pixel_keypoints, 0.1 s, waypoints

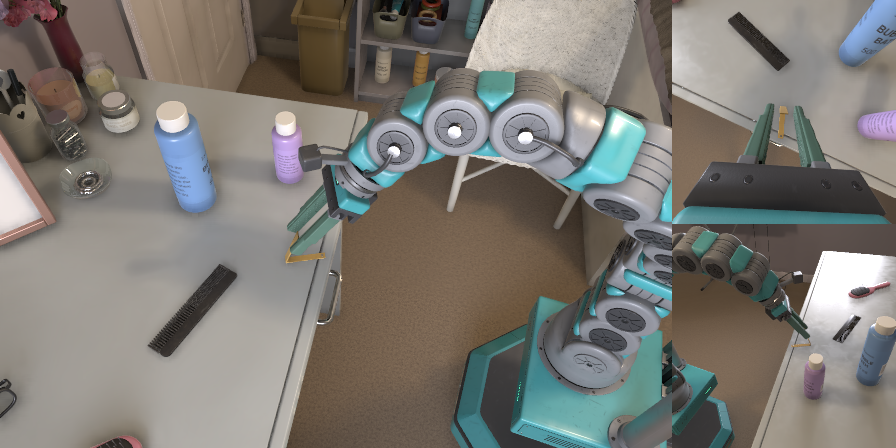R -55 17 814, -58 55 61, -15 -80 58, 29. Camera 1529, 0 -59 -81

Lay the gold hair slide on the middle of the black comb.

R509442500463535502459498498
